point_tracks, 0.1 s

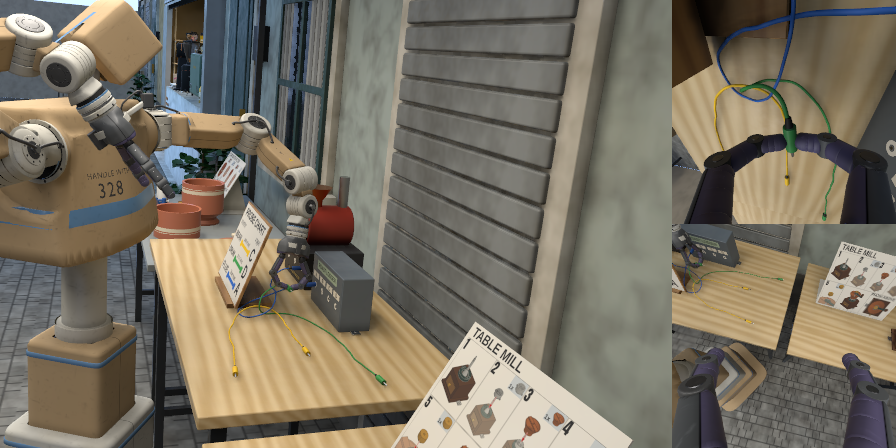R -314 -67 1191, 46 77 45, 51 18 -84, 126, tips 0 -74 146, 0 74 147. L -136 181 1876, -18 98 -5, 89 19 42, 7, tips 0 19 130, 0 -5 130. Base. Camera 710, 9 -97 -23
0: (111.7, 126.5, 1.137)
1: (141.9, 178.7, 1.252)
2: (166.8, 189.9, 1.130)
3: (0.000, -0.074, 0.146)
4: (0.000, 0.074, 0.147)
10: (293.2, 246.1, 1.882)
11: (289.5, 290.1, 1.881)
12: (280.6, 288.7, 1.870)
13: (0.000, 0.019, 0.130)
14: (0.000, -0.005, 0.130)
base: (0.000, 0.000, 0.000)

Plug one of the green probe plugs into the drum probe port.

0: (111.8, 126.4, 1.138)
1: (142.0, 178.6, 1.253)
2: (166.8, 189.8, 1.130)
10: (293.6, 237.8, 1.934)
11: (288.2, 280.4, 1.931)
12: (281.9, 279.3, 1.921)
13: (0.000, 0.011, 0.126)
14: (0.000, 0.007, 0.123)
